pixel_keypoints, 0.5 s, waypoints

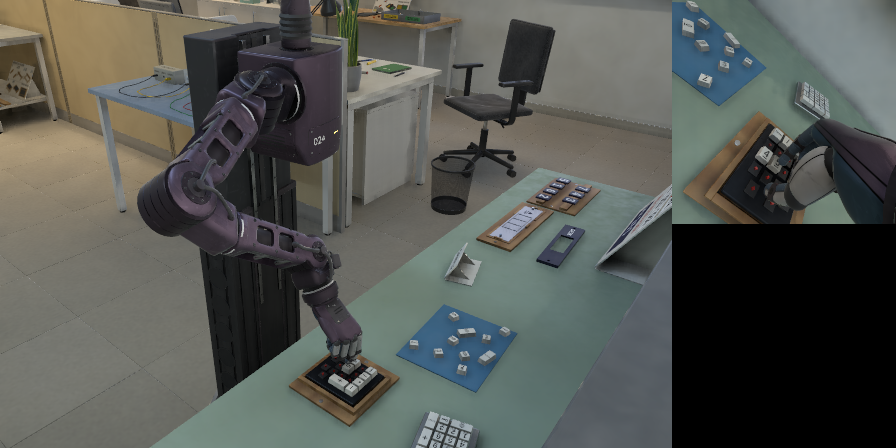R 10 238 1021, -10 84 53, 75 42 -52, 14, tips 13 21 105, 12 57 105, 6 37 62, -8 34 55, -18 33 49. Base. Camera 1502, 1 -88 -47

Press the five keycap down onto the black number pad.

R511622503496688504512705501t500500500i500500500m500500499r500500500l500500499
